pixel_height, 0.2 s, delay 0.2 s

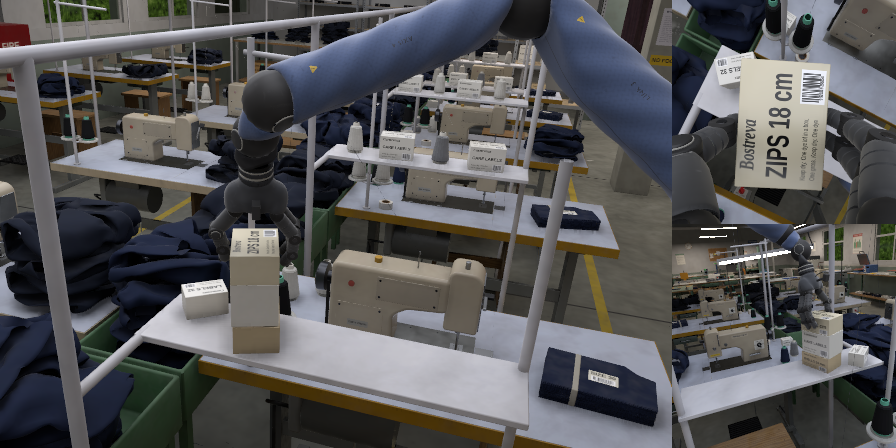R -129 479 1004, -4 95 31, 99 0 12, 92, tips 0 -60 177, 15 54 179, -15 54 178. Camera 670, 2 38 92, 100 -5 0

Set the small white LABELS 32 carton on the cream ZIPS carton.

R255240213499497500499t500506500i500499500m500498500
